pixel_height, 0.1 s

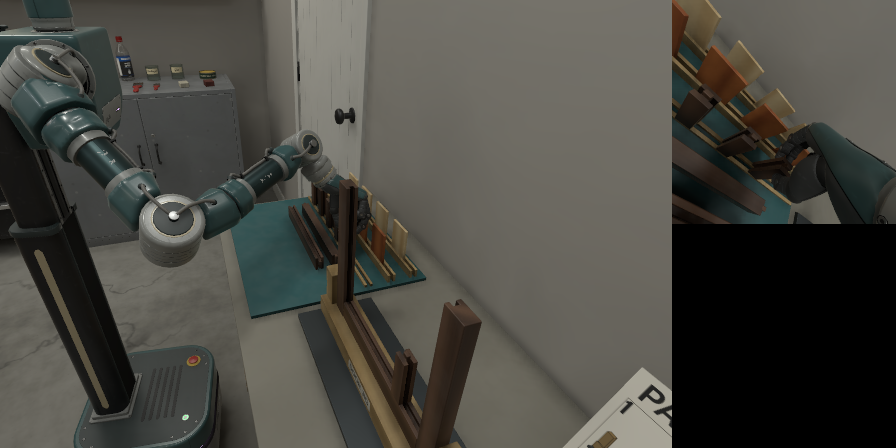R 40 481 803, 9 97 -24, 94 0 33, 15, tips 15 31 124, 23 62 125, 6 61 126, -10 40 62, -21 39 56. Base. Camera 571, 1 51 86, 100 -1 0

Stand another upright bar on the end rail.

R351220114500500500485t501514496i499495499m500493497r500500497l500501498 B500500500
